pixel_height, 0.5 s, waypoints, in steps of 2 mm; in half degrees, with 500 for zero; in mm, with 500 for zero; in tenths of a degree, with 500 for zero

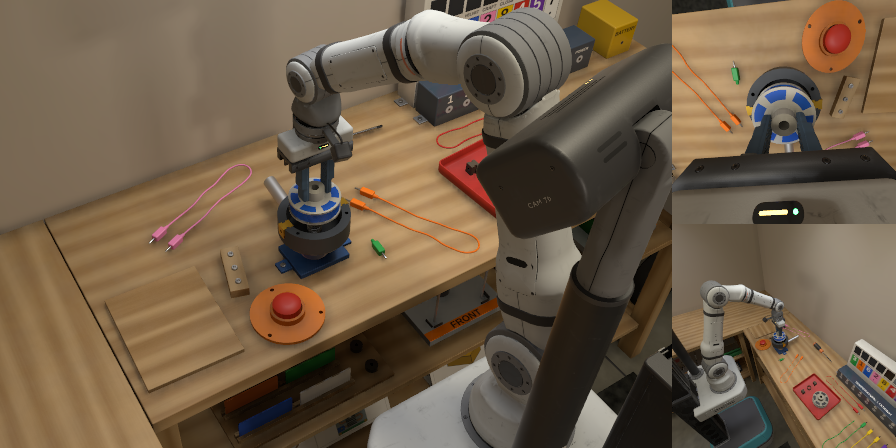R -13 911 988, 0 100 0, -85 0 -52, 31. Base. Camera 1920, 2 71 71, 100 -2 0

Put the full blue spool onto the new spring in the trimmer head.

R313197494500500500469 B500500500
